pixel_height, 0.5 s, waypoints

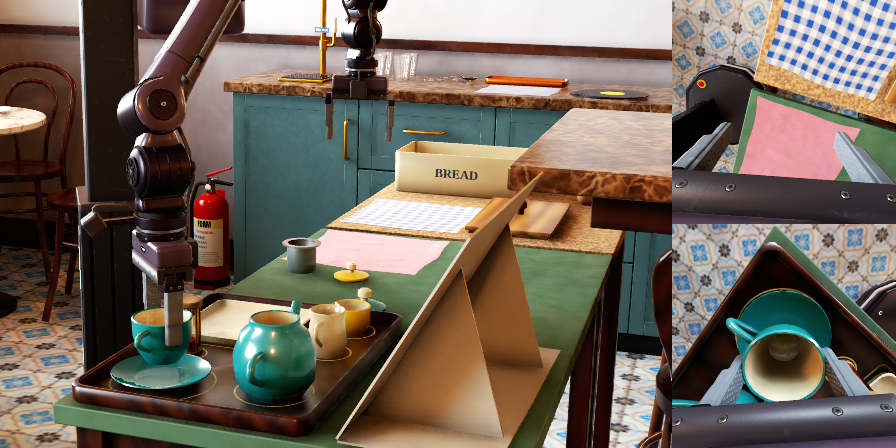R -219 473 1394, 0 100 0, -44 0 90, 78. L 53 354 2279, 0 100 0, 99 0 -12, 110. Base. Camera 557, 0 23 97, 100 -1 0

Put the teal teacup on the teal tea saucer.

R158344058501500500510 L358133203 B500500500
